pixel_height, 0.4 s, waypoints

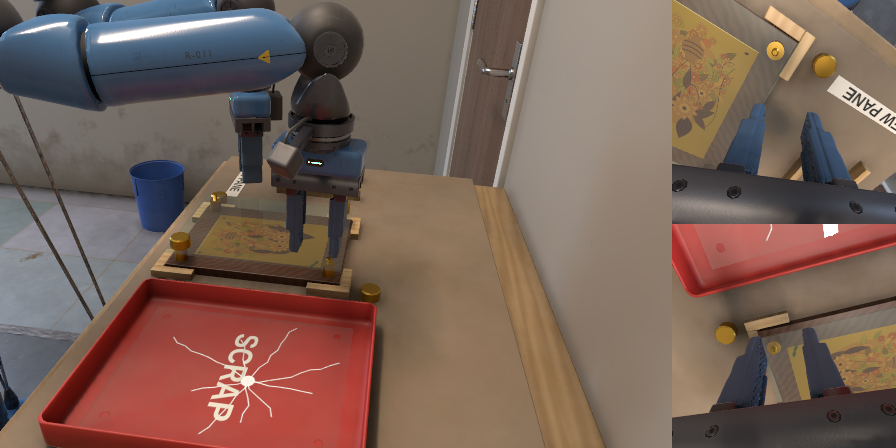R -7 315 541, -1 100 0, -98 -1 18, 35. L -112 314 745, 0 100 0, -25 0 97, 35. Base. Camera 401, 3 47 88, 100 -5 0

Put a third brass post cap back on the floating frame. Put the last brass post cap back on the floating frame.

R352246086500401500500 L228163086499412500500 B500500500
